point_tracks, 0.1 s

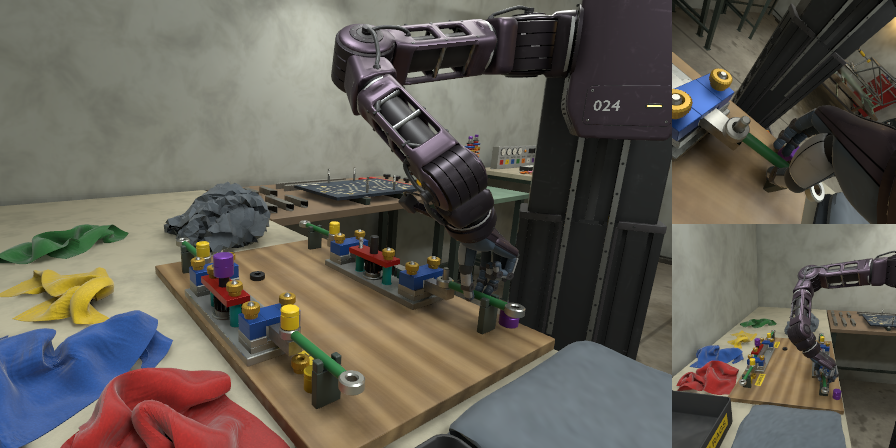R 209 99 623, -3 96 26, 81 -13 57, 20, tips 12 23 104, 20 56 105, 5 56 105, -8 34 53, -18 33 48. Base. Camera 319, 3 -97 -25
0: (485.7, 210.8, 0.591)
1: (467.2, 292.7, 0.611)
2: (484.1, 286.5, 0.635)
3: (0.012, 0.023, 0.104)
4: (0.020, 0.056, 0.105)
5: (0.005, 0.056, 0.105)
6: (-0.008, 0.034, 0.053)
7: (-0.018, 0.033, 0.048)
base: (0.000, 0.000, 0.000)

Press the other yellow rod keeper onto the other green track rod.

0: (486.9, 206.5, 0.588)
1: (467.2, 288.5, 0.609)
2: (484.5, 282.8, 0.632)
6: (-0.008, 0.034, 0.055)
7: (-0.018, 0.033, 0.050)
